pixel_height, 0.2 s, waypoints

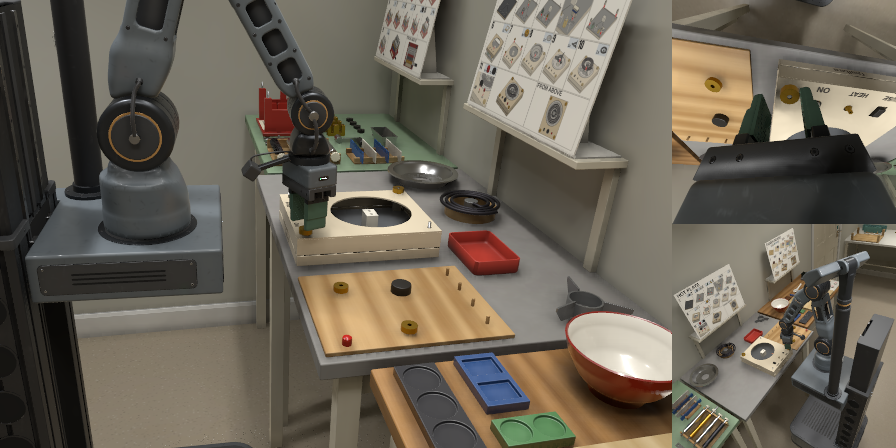R -31 407 969, 1 100 0, -53 0 85, 38. Base. Camera 501, 2 40 92, 100 -5 0

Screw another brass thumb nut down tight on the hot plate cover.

R312217099500452500502 B500500500
